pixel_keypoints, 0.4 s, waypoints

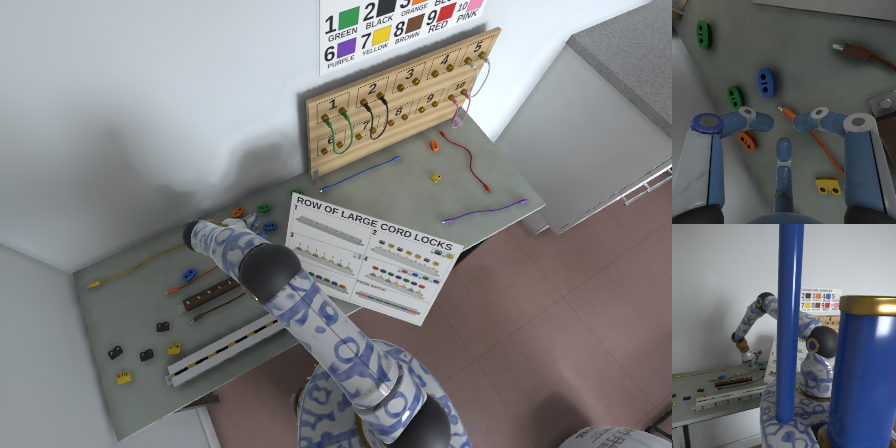R -251 31 1044, 22 2 97, -51 85 10, 25, tips 0 -21 132, 18 10 132, -18 10 133. Base. Camera 1016, 4 -41 -91

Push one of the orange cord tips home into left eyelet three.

R397524537420509530416524532i499500500m501500500 B500500500
